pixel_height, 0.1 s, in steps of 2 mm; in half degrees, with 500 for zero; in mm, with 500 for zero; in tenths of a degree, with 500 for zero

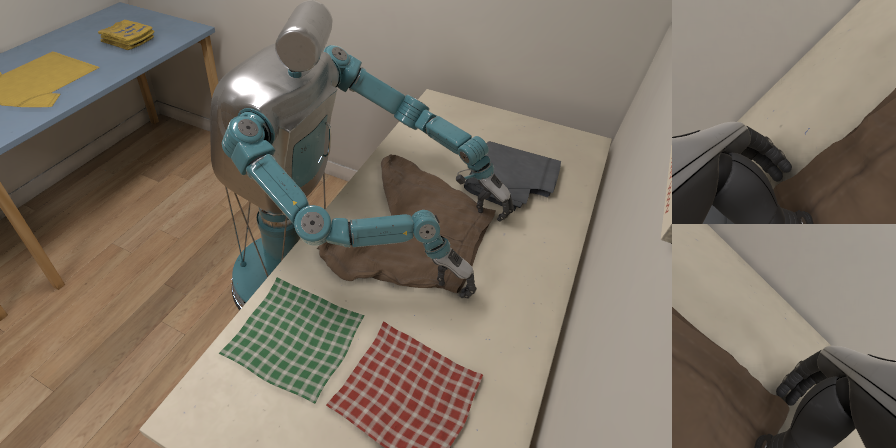R 326 1056 817, 0 100 0, 87 0 -50, 47, tips 15 16 124, 21 78 125, 4 78 126. L 496 1056 1110, 0 100 0, -87 0 49, 47, tips 15 -16 124, 21 -78 125, 4 -78 126. Base. Camera 1852, 0 71 71, 100 0 0

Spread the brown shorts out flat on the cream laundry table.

R452286397t500500500i500500500m500500500 L490213396500500500499t500500500i500500499m500500500 B500500500
